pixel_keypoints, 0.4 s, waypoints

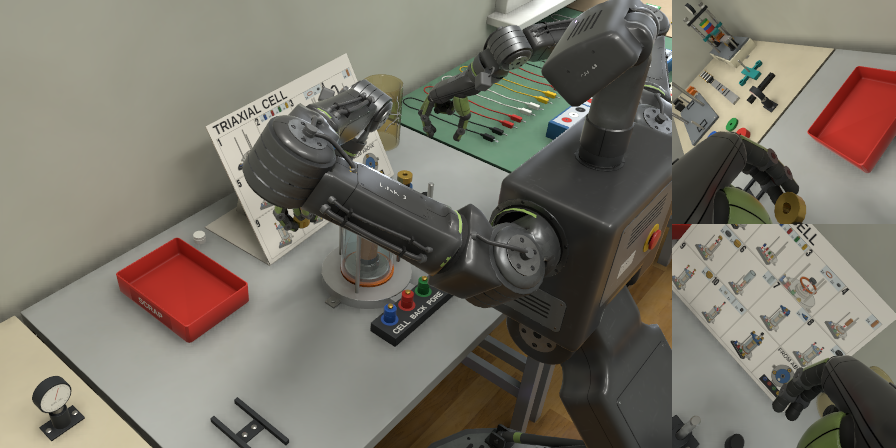R 221 -187 1482, 1 79 61, -91 -25 34, 38, tips 15 20 125, 23 73 125, 6 74 125, -10 40 66, -22 39 60. L -57 -9 1218, -2 79 62, 89 -27 37, 21, tips 15 -28 124, 24 -65 125, 6 -64 125, -10 -42 56, -22 -42 51. Base. Camera 965, 1 -79 -62

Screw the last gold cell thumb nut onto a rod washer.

R613282500622366500592356501i500500500m500501500r500500499l500500500 L518359504521448503512458502t501488497i499507498m500505498r500500500l501501501
